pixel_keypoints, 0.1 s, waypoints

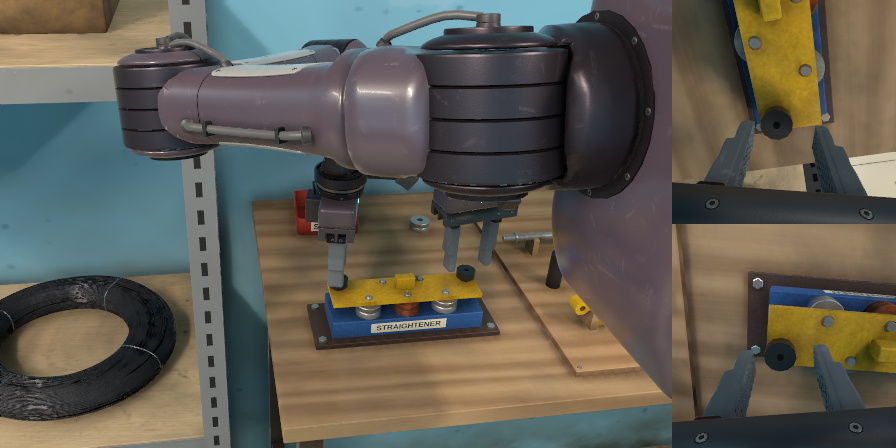R 190 50 1044, -3 87 50, -94 14 -30, 46. L 2 60 1013, -3 87 49, -8 49 -87, 46. Base. Camera 656, 3 -87 -50

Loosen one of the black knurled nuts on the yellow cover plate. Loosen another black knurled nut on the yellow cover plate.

R639453513636560507620563518 L505463514502581532502566497 B499500500
